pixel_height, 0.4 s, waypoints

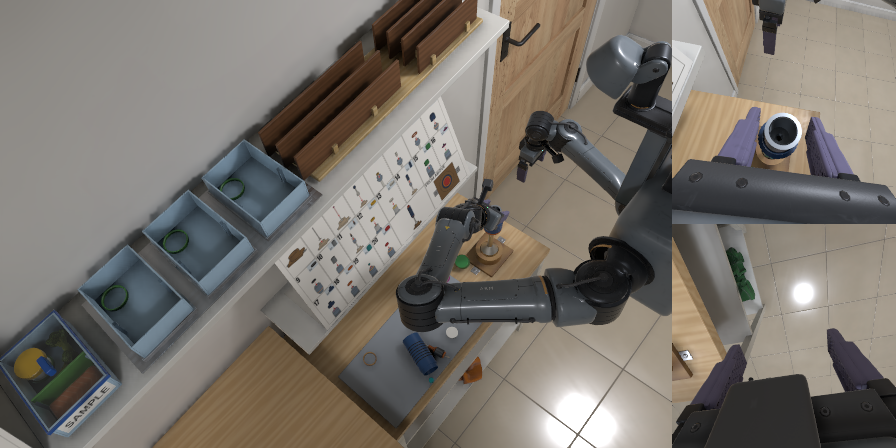R 386 1571 1103, 0 100 0, 68 0 73, 94. L 227 1413 856, 47 71 52, 74 1 -68, 52. Base. Camera 1694, -14 85 51, 99 16 0

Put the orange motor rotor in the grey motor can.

R529166123 L493209302497491487527
